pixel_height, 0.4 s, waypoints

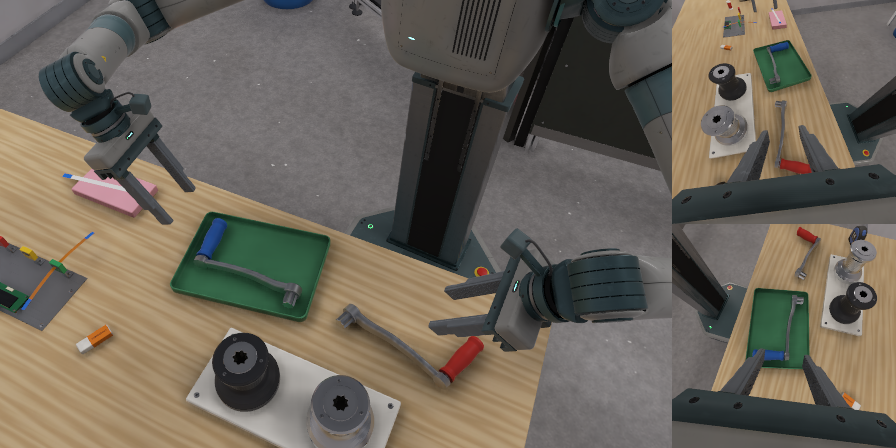R -290 724 603, 40 90 -15, -34 0 -94, 70. L 169 707 376, -50 81 32, 47 -6 88, 55. Camera 905, 0 80 61, 100 0 0

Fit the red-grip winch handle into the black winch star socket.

R174200182500500500500 L423347068489526495500
